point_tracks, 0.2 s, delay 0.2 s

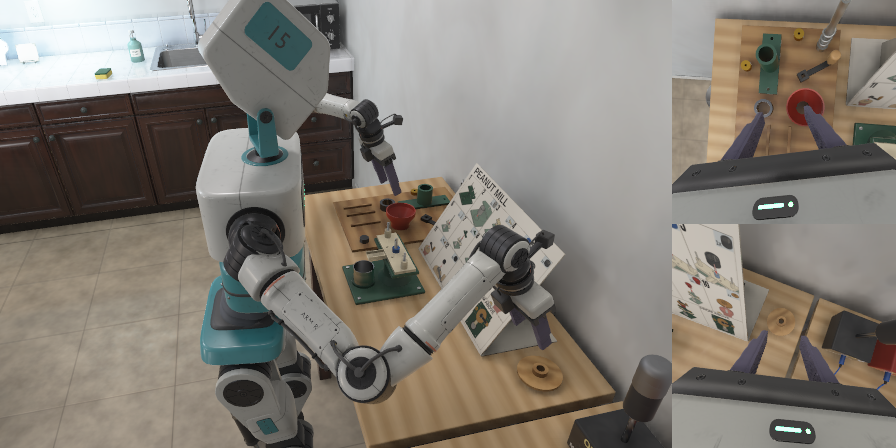R 377 204 1010, 41 64 65, 42 50 -76, 60. L 164 -120 1591, 33 70 63, 41 49 -77, 74. Base. Camera 924, -3 -83 -56
0: (518.8, 294.5, 0.932)
1: (515.8, 315.5, 1.040)
2: (545.1, 342.7, 0.979)
10: (377.7, 152.5, 1.516)
11: (396.6, 190.4, 1.555)
12: (381.3, 177.1, 1.627)
base: (0.000, 0.000, 0.000)

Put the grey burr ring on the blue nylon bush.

0: (518.8, 294.5, 0.932)
1: (515.8, 315.6, 1.040)
2: (545.1, 342.7, 0.979)
10: (377.0, 159.5, 1.592)
11: (394.9, 195.2, 1.634)
12: (379.6, 182.2, 1.705)
